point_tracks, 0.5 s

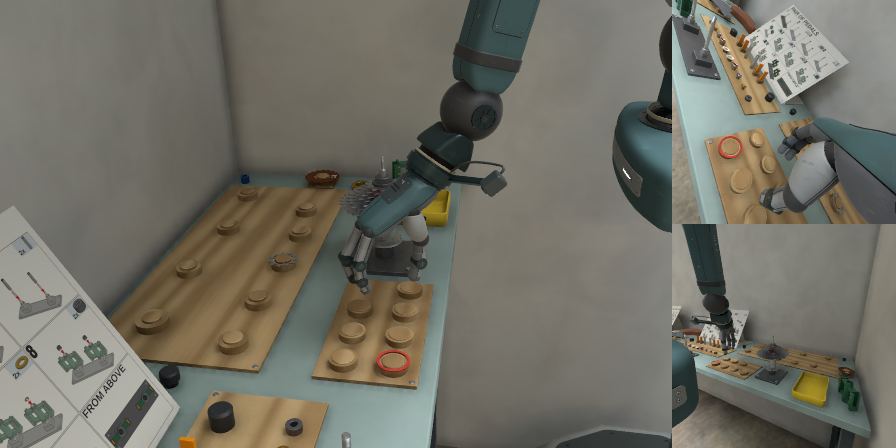R 69 69 862, 4 89 45, -96 16 -22, 54, tips 15 12 124, 24 81 125, 7 81 125. Base. Camera 533, -5 -90 -44
0: (387.3, 192.0, 0.808)
1: (414.2, 270.8, 0.870)
2: (360.7, 280.7, 0.853)
3: (0.015, 0.012, 0.124)
4: (0.024, 0.081, 0.125)
5: (0.007, 0.081, 0.125)
base: (0.000, 0.000, 0.000)

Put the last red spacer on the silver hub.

0: (392.4, 266.8, 0.771)
1: (418.5, 342.5, 0.835)
2: (365.7, 358.5, 0.810)
4: (0.024, 0.082, 0.125)
5: (0.007, 0.082, 0.125)
